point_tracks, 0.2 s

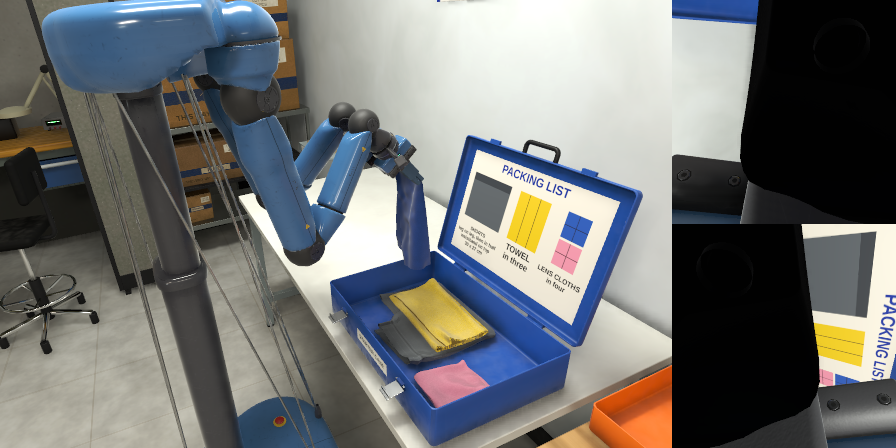R 212 -121 1229, 65 51 56, 63 -78 -2, 2. L 165 -164 1323, 66 51 55, -63 78 4, 2. Base. Camera 850, -7 -90 -43
0: (388.5, 150.0, 1.162)
1: (412.5, 180.5, 1.229)
2: (417.8, 173.9, 1.228)
10: (366.8, 140.1, 1.257)
11: (390.5, 168.6, 1.324)
12: (395.4, 162.5, 1.323)
base: (0.000, 0.000, 0.000)

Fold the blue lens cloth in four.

0: (388.4, 150.0, 1.162)
1: (412.4, 180.5, 1.229)
2: (417.9, 173.8, 1.228)
10: (366.8, 140.1, 1.257)
11: (390.4, 168.7, 1.324)
12: (395.5, 162.3, 1.323)
base: (-0.003, -0.052, 0.000)
